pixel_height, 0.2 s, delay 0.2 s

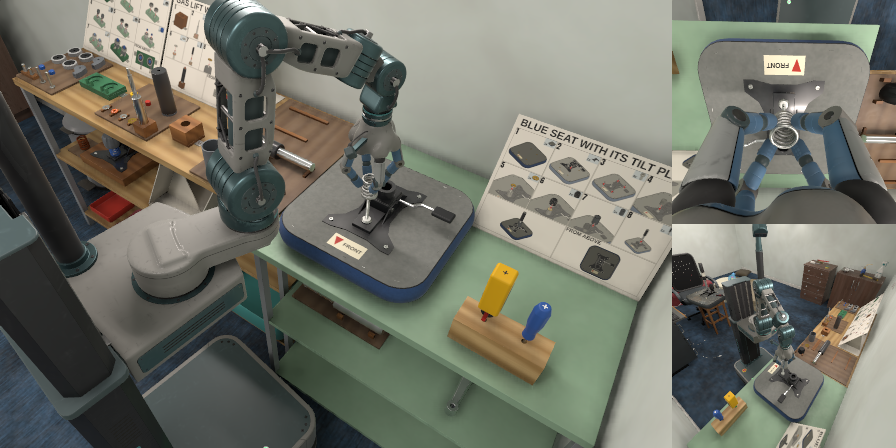R 94 713 824, 0 100 0, -20 0 98, 33, tips 0 -25 157, 26 0 157, 0 27 157, -26 0 157. Base. Camera 921, 2 72 69, 100 -2 0

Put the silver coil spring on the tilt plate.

R368192168500500500485t500508497i487500495m500488495r511500496 B500500500
